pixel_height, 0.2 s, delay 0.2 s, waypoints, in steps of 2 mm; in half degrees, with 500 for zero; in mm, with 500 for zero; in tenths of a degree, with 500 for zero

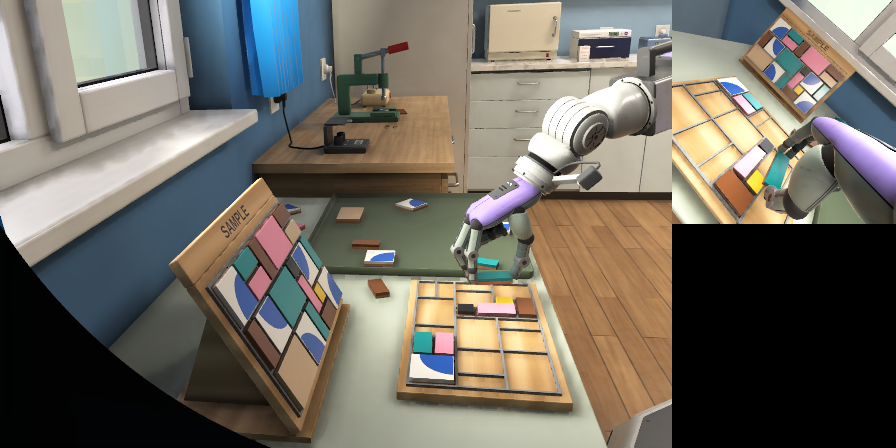R 209 361 789, -1 100 -4, -100 -1 -6, 47, tips 15 16 122, 23 78 123, 6 77 123, -8 28 64, -17 31 56. Base. Camera 1205, -1 33 94, 100 4 0

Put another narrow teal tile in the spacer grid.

R516300415498521501486t500511498i500495500m500492498r500500499l500500501 B500500500
